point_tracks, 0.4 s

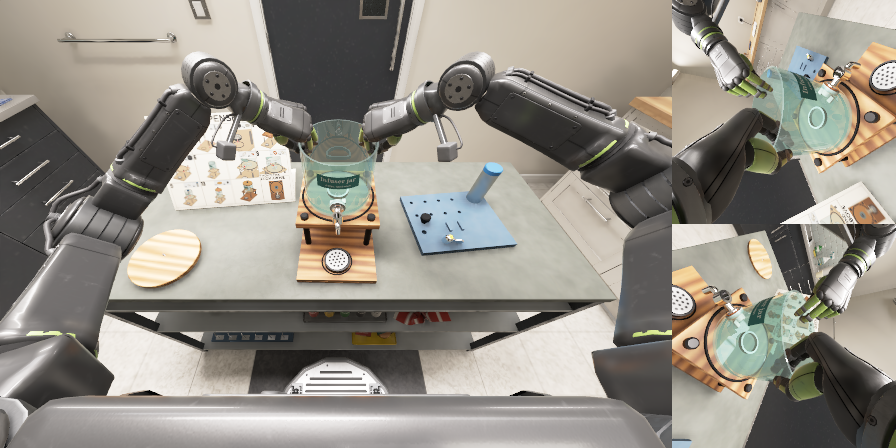R 93 -177 533, 1 13 99, -100 -2 1, 0, tips 16 38 124, 28 50 125, 7 51 124, -10 43 56, -22 42 51. L -86 -177 534, 1 13 99, -100 -1 1, 0, tips 15 -43 123, 24 -56 124, 6 -56 124, -10 -43 56, -22 -42 51. Base. Head 0 52. Camera 598, 0 -62 -78
0: (385.0, 118.3, 0.414)
1: (378.4, 148.6, 0.532)
2: (369.9, 148.4, 0.533)
3: (0.016, 0.038, 0.124)
4: (0.028, 0.050, 0.125)
5: (0.007, 0.051, 0.124)
6: (-0.010, 0.043, 0.056)
7: (-0.022, 0.042, 0.051)
10: (287.7, 118.6, 0.415)
11: (294.4, 148.6, 0.534)
12: (302.8, 148.7, 0.534)
13: (0.015, -0.043, 0.123)
14: (0.024, -0.056, 0.124)
15: (0.006, -0.056, 0.124)
16: (-0.010, -0.043, 0.056)
17: (-0.022, -0.042, 0.051)
base: (0.000, 0.000, 0.000)
head: (0.001, 0.899)

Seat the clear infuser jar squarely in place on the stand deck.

0: (386.7, 111.8, 0.405)
1: (379.8, 144.4, 0.524)
2: (371.2, 144.3, 0.524)
3: (0.016, 0.063, 0.113)
4: (0.021, 0.038, 0.119)
5: (0.006, 0.044, 0.121)
7: (-0.021, 0.041, 0.052)
10: (286.4, 111.0, 0.405)
11: (293.3, 143.6, 0.524)
12: (301.9, 143.7, 0.524)
13: (0.016, -0.064, 0.113)
14: (0.021, -0.041, 0.118)
15: (0.005, -0.045, 0.119)
16: (-0.011, -0.042, 0.056)
17: (-0.022, -0.042, 0.050)
base: (0.000, 0.000, -0.001)
head: (0.000, 0.898)
